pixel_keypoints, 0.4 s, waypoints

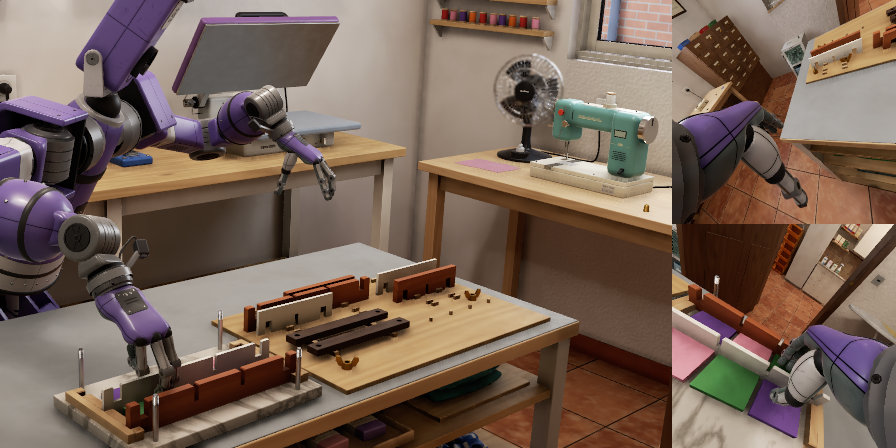R -261 222 1380, 5 95 29, 70 18 -70, 39, tips 15 20 125, 24 74 126, 6 74 125, -10 40 64. L -75 -73 2224, -5 96 27, -98 -10 19, 96, tips 15 12 123, 21 -106 124, 4 -106 125, -13 -107 122. Base. Camera 654, 4 -96 -27

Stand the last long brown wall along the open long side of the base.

R309605498306712499331731497t500500500i500500500m500500500r500500502 L469375500 B500500500
